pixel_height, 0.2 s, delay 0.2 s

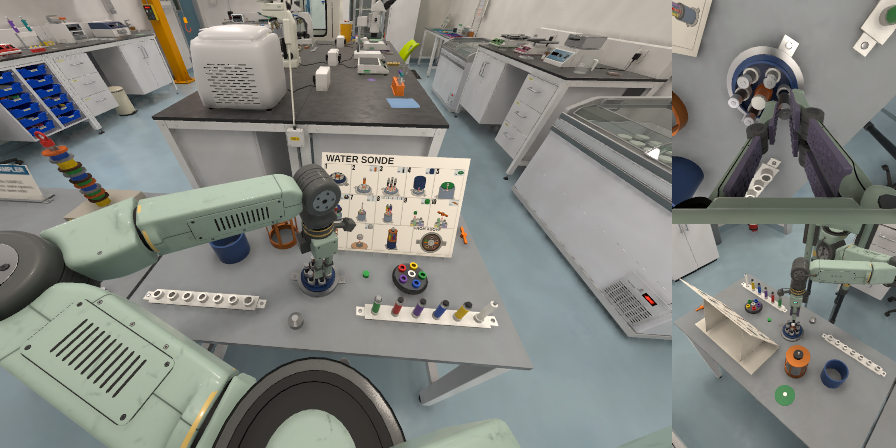R -38 480 324, -1 100 2, 43 3 -90, 12. Base. Camera 581, 0 71 71, 100 0 0

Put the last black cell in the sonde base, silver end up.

R320268089500500500488 B500500500
